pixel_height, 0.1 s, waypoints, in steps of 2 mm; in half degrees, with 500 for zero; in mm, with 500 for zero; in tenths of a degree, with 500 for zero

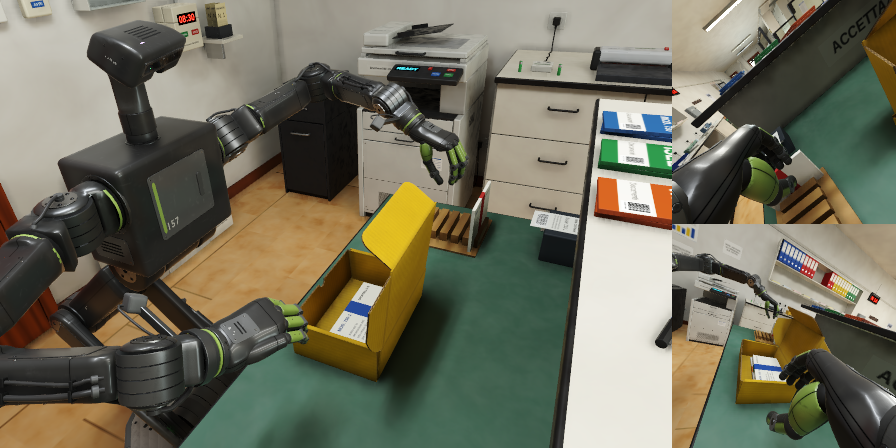R -122 503 511, 13 85 51, 75 -42 51, 47, tips 15 16 124, 21 78 126, 4 78 125, -13 78 122, -27 81 109. L 229 485 977, 24 96 -17, -78 29 55, 16, tips 15 -32 124, 21 -62 125, 4 -63 125, -12 -63 121, -28 -66 109. Base. Camera 1460, -2 52 85, 100 5 0

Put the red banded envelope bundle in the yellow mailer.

R269337478500500500499t500500500i500501500m500500500r500500500l500500500 L475181478498497498501t500501500i500499501m500499499r500500500l500500500 B500500500
